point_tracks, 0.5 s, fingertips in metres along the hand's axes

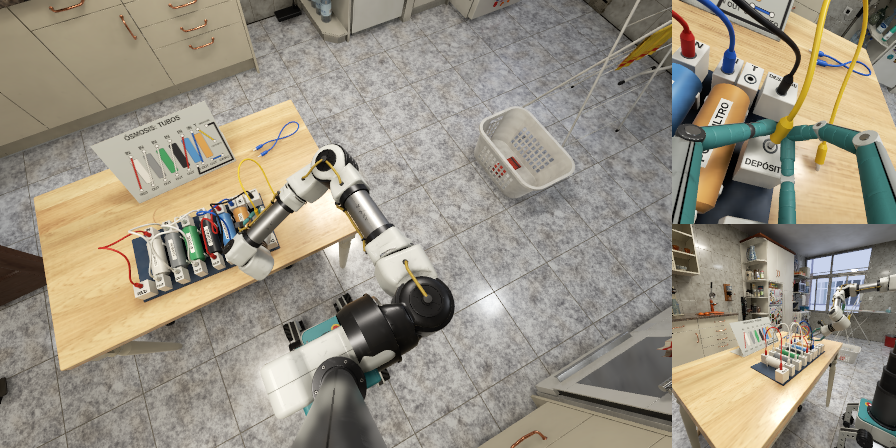R -287 -41 1120, -20 -54 82, 97 -21 10, 8, tips 0 -15 198, 4 7 196, -4 7 196. Base. Camera 1122, 0 -36 -93
0: (256.9, 230.0, 1.022)
1: (253.4, 212.5, 1.119)
2: (260.9, 211.0, 1.122)
3 thumb: (0.000, -0.015, 0.198)
4 index: (0.004, 0.007, 0.196)
5 middle: (-0.004, 0.007, 0.196)
base: (0.000, 0.000, 0.000)

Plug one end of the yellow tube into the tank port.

0: (258.6, 232.7, 1.030)
1: (254.5, 215.0, 1.126)
2: (262.7, 213.4, 1.129)
3 thumb: (0.000, 0.006, 0.191)
4 index: (-0.013, -0.007, 0.187)
5 middle: (0.013, -0.006, 0.187)
